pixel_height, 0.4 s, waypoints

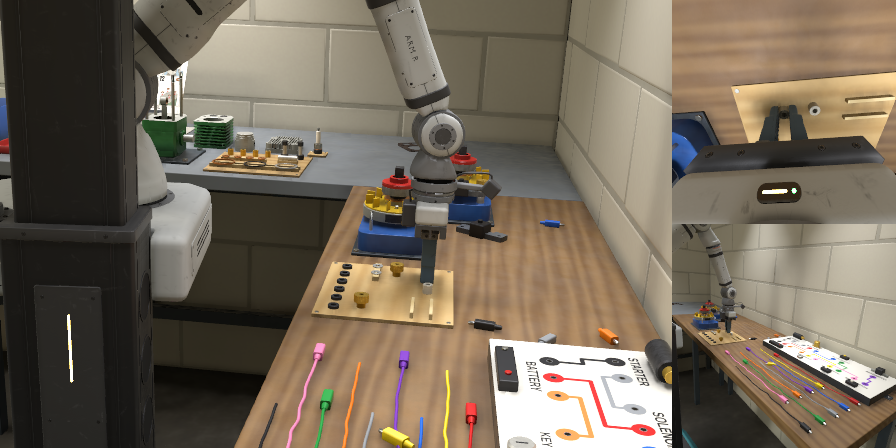R 161 456 1293, 0 100 0, -12 0 -99, 14. Base. Camera 473, 1 28 96, 100 -4 0

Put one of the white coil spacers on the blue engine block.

R426263030500500500486 B500500500
